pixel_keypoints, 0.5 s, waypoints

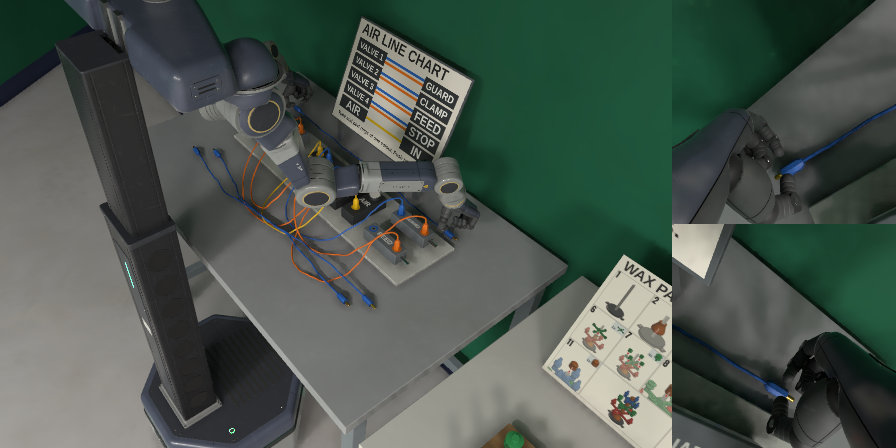R 295 16 1574, -18 78 59, 79 -25 56, 8, tips 18 30 107, 18 63 108, 7 44 74, -10 40 66, -22 39 59. L -127 -388 1983, -7 74 67, -80 36 -48, 11, tips 17 -28 107, 17 -65 108, 7 -44 74, -10 -40 66, -21 -39 60. Base. Camera 1980, 1 -72 -70

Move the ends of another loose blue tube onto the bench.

R623463511605521509614515512t500500500i500499500m500500499r500500500l500501499 L462283509458334509464331507t500500500i500500500m500500500r500500500l500500500 B500500500
